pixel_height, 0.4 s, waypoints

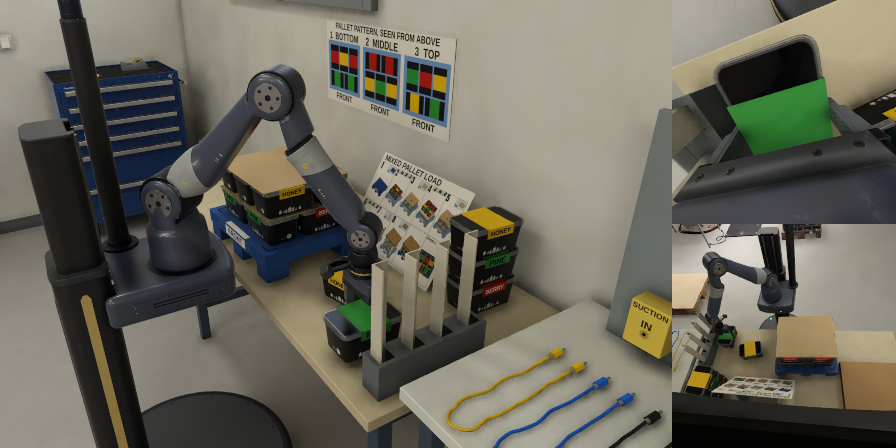R 51 748 1041, 0 100 0, -50 0 87, 109. Base. Camera 841, -1 44 90, 100 2 0

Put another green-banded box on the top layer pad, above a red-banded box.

R353272183500500500483
